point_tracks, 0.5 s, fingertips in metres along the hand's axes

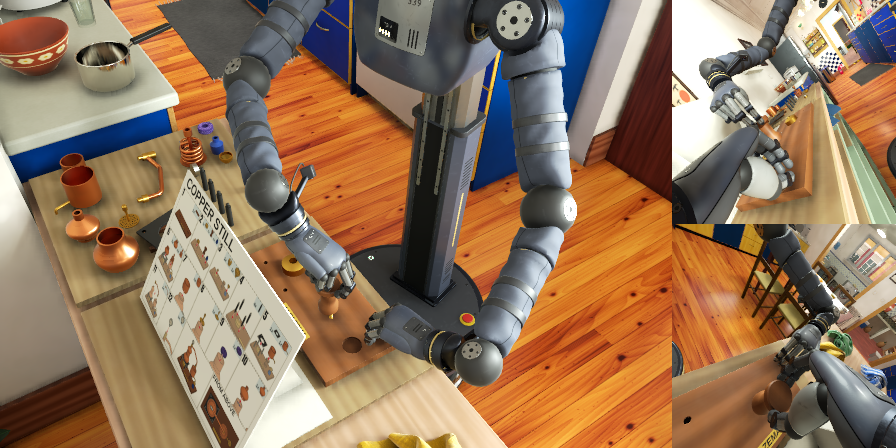R -14 109 1086, 0 71 70, 88 34 -35, 39, tips 15 19 124, 24 73 125, 6 72 125, -10 43 56, -22 42 51. L 92 205 1099, -37 39 84, 65 76 -7, 2, tips 15 -39 124, 21 -56 125, 4 -56 126, -12 -57 122, -27 -59 109. Base. Camera 1758, 0 -72 -70
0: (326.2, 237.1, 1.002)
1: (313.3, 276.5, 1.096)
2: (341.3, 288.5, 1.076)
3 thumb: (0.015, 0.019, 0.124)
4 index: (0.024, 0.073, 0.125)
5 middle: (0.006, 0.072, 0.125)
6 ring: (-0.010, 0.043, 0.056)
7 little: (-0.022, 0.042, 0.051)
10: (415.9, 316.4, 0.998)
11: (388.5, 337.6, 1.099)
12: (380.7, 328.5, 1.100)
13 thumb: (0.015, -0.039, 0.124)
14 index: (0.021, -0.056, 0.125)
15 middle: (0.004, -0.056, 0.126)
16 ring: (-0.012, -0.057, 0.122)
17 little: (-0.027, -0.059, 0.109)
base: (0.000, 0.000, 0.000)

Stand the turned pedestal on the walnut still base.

0: (328.0, 241.1, 1.001)
1: (318.2, 281.8, 1.093)
2: (339.4, 290.7, 1.078)
3 thumb: (0.016, 0.038, 0.120)
4 index: (0.023, 0.062, 0.123)
5 middle: (0.005, 0.063, 0.122)
7 little: (-0.021, 0.041, 0.052)
10: (415.0, 316.8, 1.000)
11: (388.6, 338.9, 1.100)
12: (379.2, 327.8, 1.102)
13 thumb: (0.015, -0.034, 0.125)
16 ring: (-0.013, -0.057, 0.122)
